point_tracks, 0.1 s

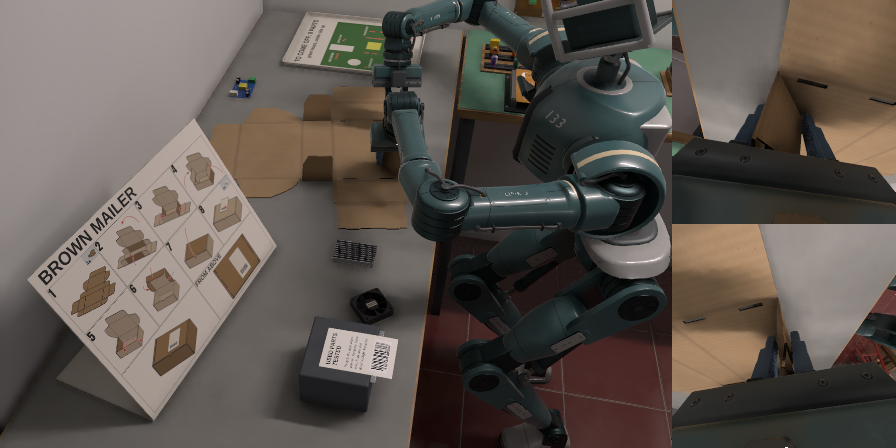R 141 -256 1593, -1 93 37, 100 -1 3, 20. L 129 -147 1512, -1 40 92, -100 2 -2, 51. Base. Camera 946, 1 -73 -69
0: (396.2, 64.3, 1.548)
1: (385.8, 115.5, 1.592)
2: (402.5, 115.5, 1.593)
10: (396.9, 130.1, 1.402)
11: (376.3, 158.4, 1.512)
12: (407.5, 157.9, 1.513)
base: (0.000, 0.000, 0.000)

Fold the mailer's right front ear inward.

0: (395.0, 63.5, 1.547)
1: (382.8, 114.9, 1.591)
2: (403.7, 114.7, 1.593)
10: (394.0, 135.3, 1.413)
11: (374.4, 163.6, 1.522)
12: (405.9, 162.7, 1.523)
